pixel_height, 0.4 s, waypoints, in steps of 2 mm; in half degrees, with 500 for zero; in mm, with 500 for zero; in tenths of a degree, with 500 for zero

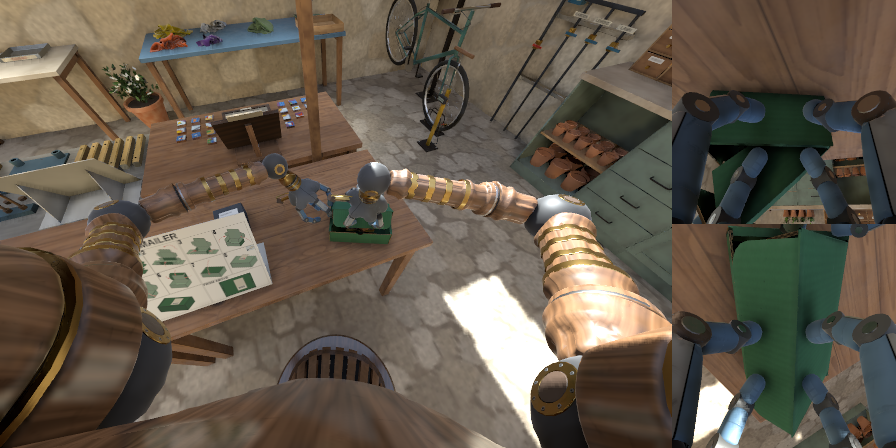R 98 659 495, 2 94 34, 74 -24 62, 67, tips 0 -44 179, 43 0 179, 0 43 179, -44 0 179. L -53 742 572, 52 86 1, -62 36 69, 60, tips 0 40 179, 39 0 179, 0 -39 179, -39 0 179. Base. Camera 1626, 0 83 56, 100 0 0

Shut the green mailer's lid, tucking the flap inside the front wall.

R361215480507500500501t500500500i499500500m498500500r503501500 L318206445500500500501t500500500i501500500m500499499r499500500 B500500500
